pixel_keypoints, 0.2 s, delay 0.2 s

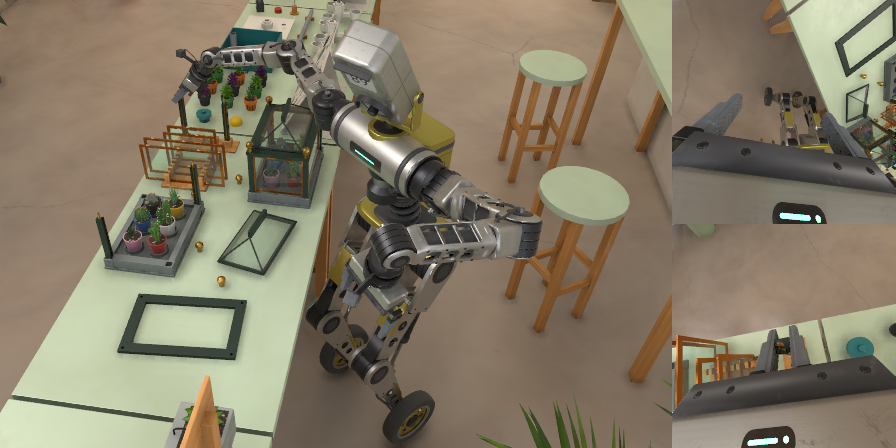R -533 -425 2182, -68 50 54, 12 -65 75, 16. L 55 159 1240, -19 59 79, -58 -71 40, 110. Base. Camera 1315, 4 -75 -66

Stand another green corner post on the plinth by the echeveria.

R355255463334292466335288461 L543573500
